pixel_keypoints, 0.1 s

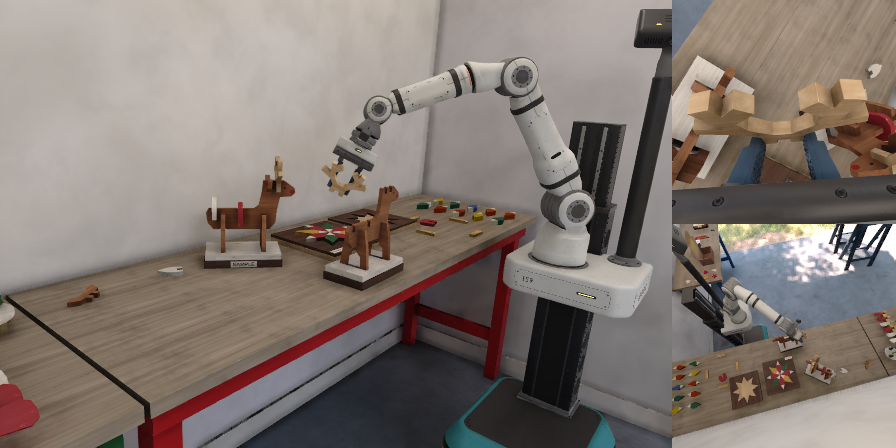R 8 -99 1331, -45 89 7, -89 -44 -11, 37. Base. Camera 490, 5 -96 -26

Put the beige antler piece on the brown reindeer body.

R532371513516433502509429508 B500500500
